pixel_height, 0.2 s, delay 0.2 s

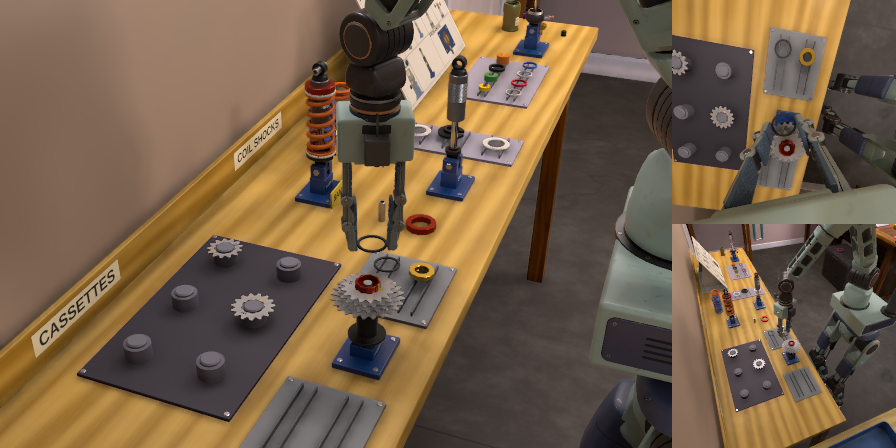R 46 649 1028, 0 100 1, 100 0 4, 40. Base. Camera 806, 0 53 85, 100 0 0

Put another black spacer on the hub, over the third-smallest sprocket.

R367259152500483500496 B500500500
